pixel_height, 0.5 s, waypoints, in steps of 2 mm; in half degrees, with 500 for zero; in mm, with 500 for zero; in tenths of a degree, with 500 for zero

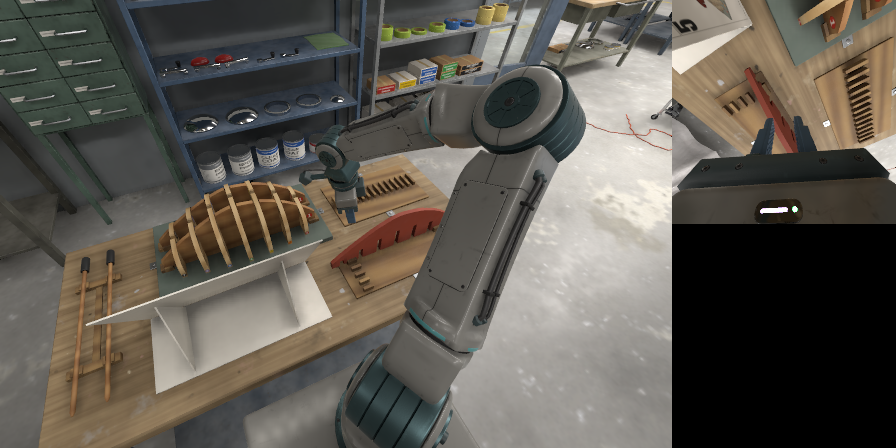R 39 584 571, 17 98 12, -4 -11 99, 28. Base. Camera 1610, 0 74 67, 100 0 0

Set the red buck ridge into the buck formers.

R409205507492456479500
